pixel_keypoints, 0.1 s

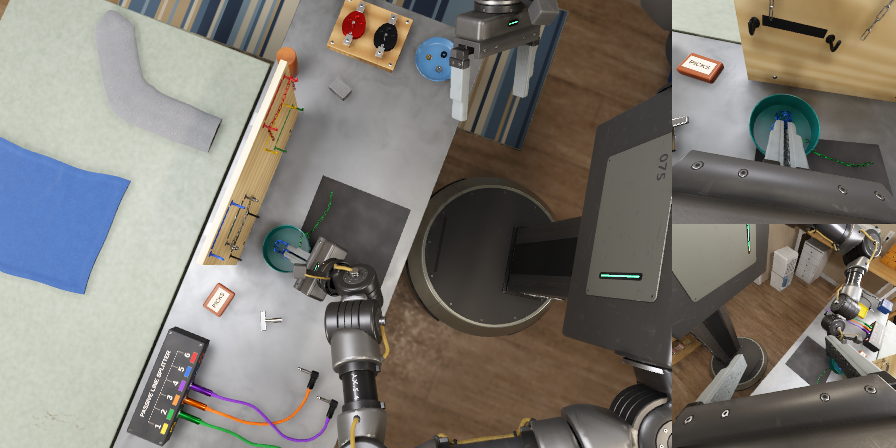R 219 -177 714, 9 82 57, -84 37 -40, 110. L -90 60 1043, -64 -28 72, 46 -88 7, 4. Base. Camera 1088, 0 -8 -100

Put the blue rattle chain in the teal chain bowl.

R661178500 L492572506457536505454548505 B500500500
